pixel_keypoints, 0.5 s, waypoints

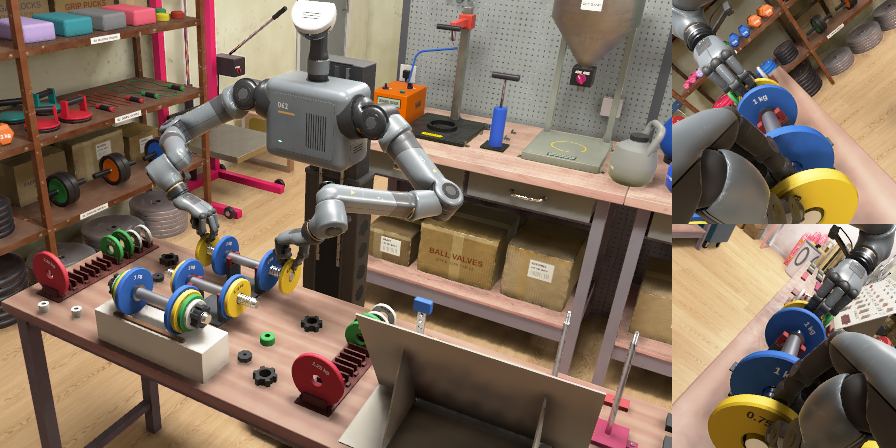R -365 36 1855, 10 92 37, 87 9 -48, 6, tips 16 35 123, 24 58 125, 6 58 124, -13 42 56. L -121 105 1741, -17 85 50, 84 39 -38, 6, tips 17 -35 123, 24 -58 125, 6 -57 124, -14 -43 56. Base. Camera 972, 5 -90 -43

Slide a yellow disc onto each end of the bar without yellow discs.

R369459496375519494379519496t505534482i498481492m500483491r500500500 L455497504451555505445551503t505464482i499518492m500516491r500500500 B500500500
